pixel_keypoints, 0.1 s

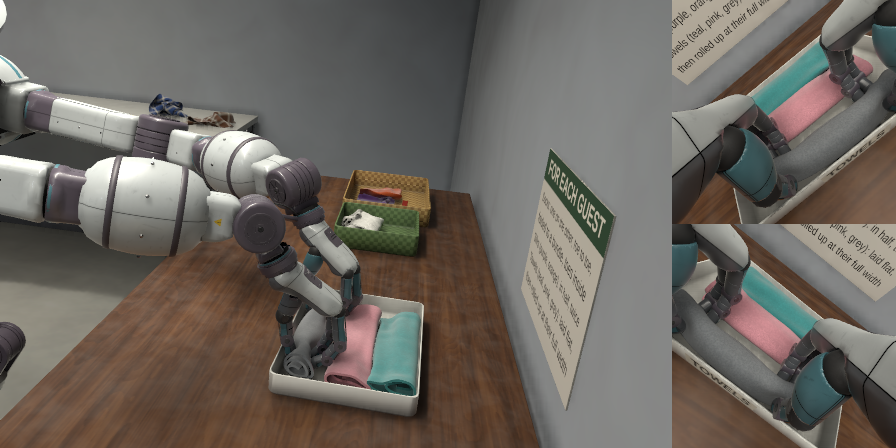R -54 217 1082, -20 92 34, 98 19 5, 23, tips 22 36 152, 30 78 155, 6 81 154. L -25 165 1235, -20 92 34, -93 -29 24, 27, tips 22 -34 153, 30 -81 154, 6 -82 154. Base. Camera 1402, 9 -94 -33

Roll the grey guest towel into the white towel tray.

R482594500454683499482690500t500500500i500499499m500500500 L499542500477619500496629501t500500500i500499500m500500500 B500500500
